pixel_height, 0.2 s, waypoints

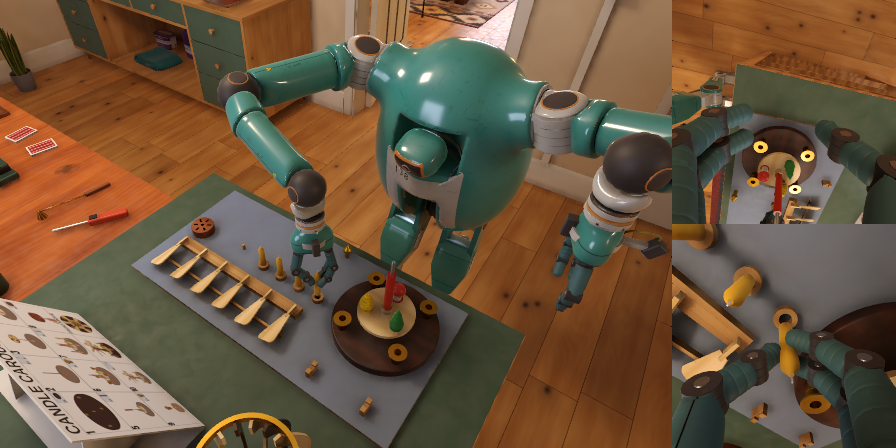R -41 764 617, 4 99 -13, 97 -1 26, 1, tips 0 -10 145, 12 9 146, -12 8 146. L 357 544 426, 0 100 0, -43 0 -90, 50, tips 0 34 145, 12 -33 147, -12 -33 147. Base. Camera 850, 0 69 72, 100 0 0

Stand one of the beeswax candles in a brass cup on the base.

R321273119501507501499t500511495i500490496m500492496 L564285306500500500501t500500500i500499500m500499500 B500500500
